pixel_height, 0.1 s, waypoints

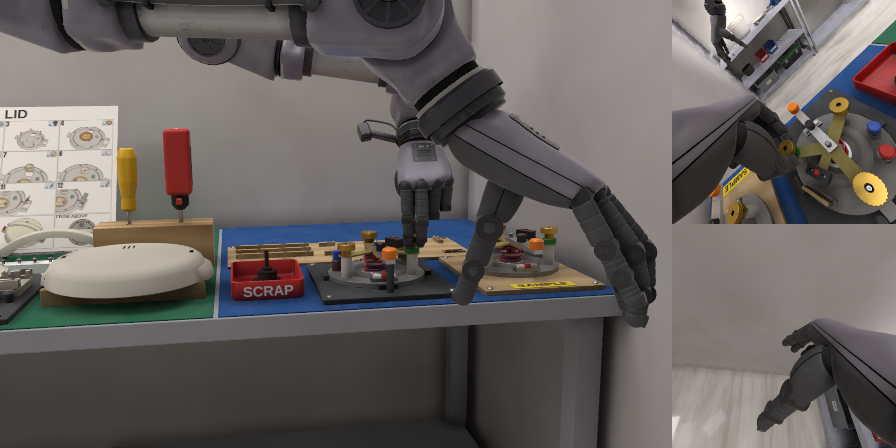R 151 140 492, 0 100 0, 95 0 -30, 96, tips 15 -12 123, 26 105 124, 5 106 125, -16 106 122, -40 102 103. L 108 189 986, 1 100 0, 2 0 100, 18, tips 16 -29 124, 22 -64 126, 5 -62 125, -12 -41 57, -27 -38 53. Base. Camera 253, 0 17 99, 100 1 0

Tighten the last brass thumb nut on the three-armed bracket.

R543294113500500500500 L411234065500558502485t497488496i499509498m500504498r500499499l500499499 B500500500
